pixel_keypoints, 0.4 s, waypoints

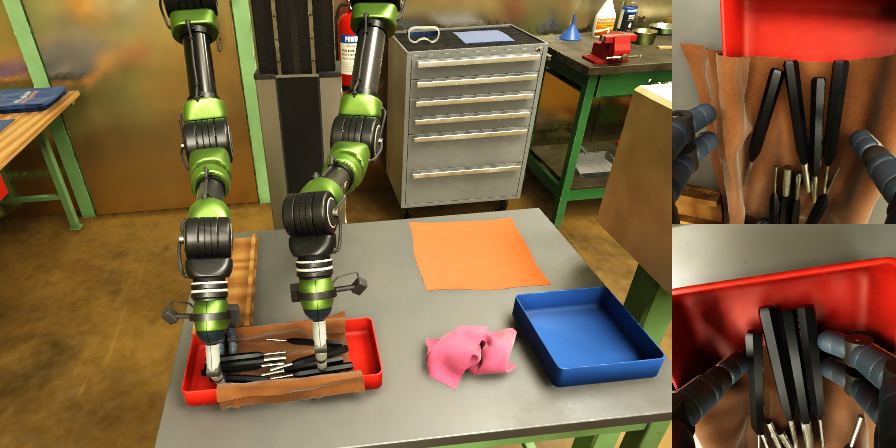R -203 250 894, 4 84 54, -4 -54 84, 52, tips 0 -35 145, 12 33 147, -12 35 146. L -29 199 897, 3 76 65, 9 65 -76, 101, tips 0 60 146, 12 -58 147, -12 -58 147. Base. Camera 1560, -4 -84 -54

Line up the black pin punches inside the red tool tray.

R376632500385724508390688493t500506499i500497499m500495499 L487596496492702497489631489t500493500i500508500m500508500 B500500500
